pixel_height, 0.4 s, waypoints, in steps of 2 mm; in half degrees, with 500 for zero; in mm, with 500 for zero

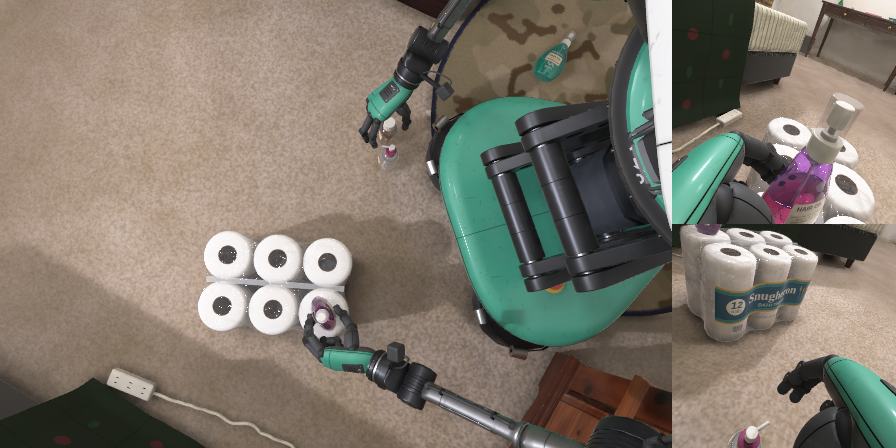R 121 1016 362, 14 94 -31, -90 -1 -44, 68, tips 15 5 124, 24 88 126, 6 88 125, -10 40 66, -21 39 59. L -26 924 -52, -35 57 75, 92 6 39, 38, tips 15 -18 124, 24 -71 125, 6 -71 125, -10 -43 56, -22 -41 51. Camera 1191, 0 99 15, 100 0 0

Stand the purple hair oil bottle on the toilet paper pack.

R388132087500500500501t500500500i500500500m500500500r500500500l501499500 L324316133500500500506t500503500i500497500m500497500r500500500l501500501
